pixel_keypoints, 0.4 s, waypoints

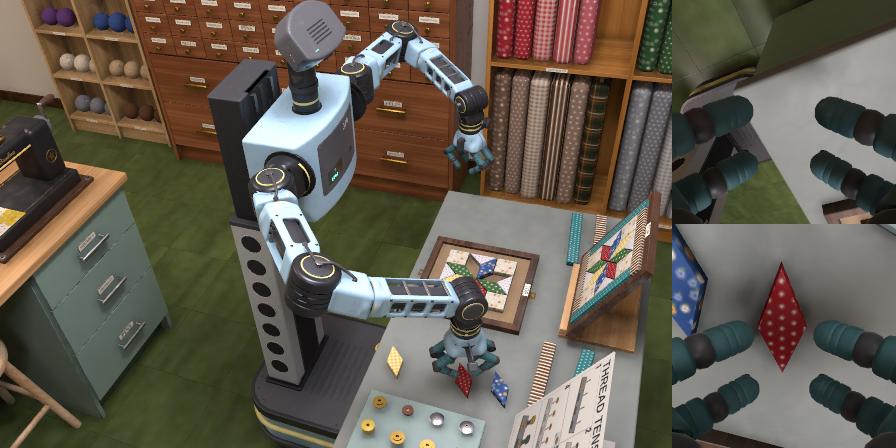R 271 311 1468, 9 76 65, -99 11 2, 29, tips 19 -23 109, 19 23 109, -19 23 109, -19 -23 109. L 370 -151 1932, 9 76 64, 70 41 -58, 30, tips 19 23 109, 19 -23 109, -19 -23 109, -19 24 110. Base. Camera 1250, -10 -76 -64

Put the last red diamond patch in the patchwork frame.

R627679519635731518616735518t500501500i500500500m500500500r500499500 L632364500639424499622412501t500500500i500500500m500500500r500500500 B500500500
